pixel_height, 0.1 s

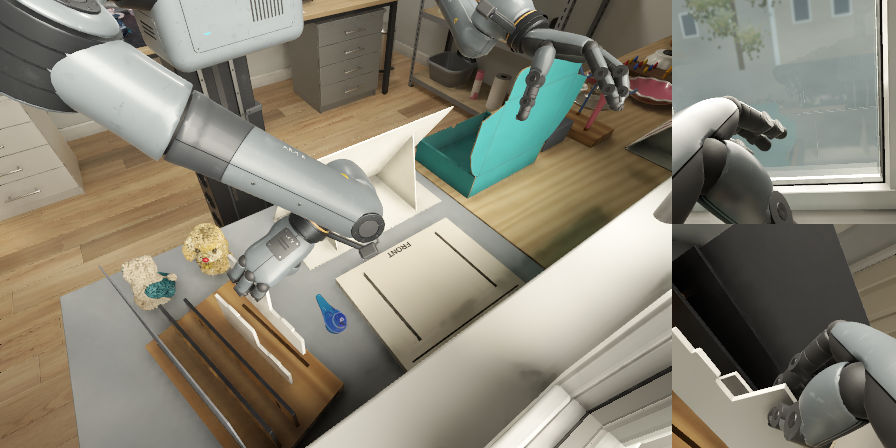R -127 493 313, -42 90 14, -64 -18 -74, 0, tips 16 39 123, 24 55 125, 6 56 124, -13 57 120. L 352 271 496, -1 71 -70, -75 46 48, 96, tips 17 13 122, 29 -106 123, 6 -107 125, -18 -107 121. Base. Camera 665, 0 73 68, 100 0 0

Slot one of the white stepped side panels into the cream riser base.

R260287172t506537479i498473486m500487494r500496498 L565105394500500500500i500500500m500500500 B500500500
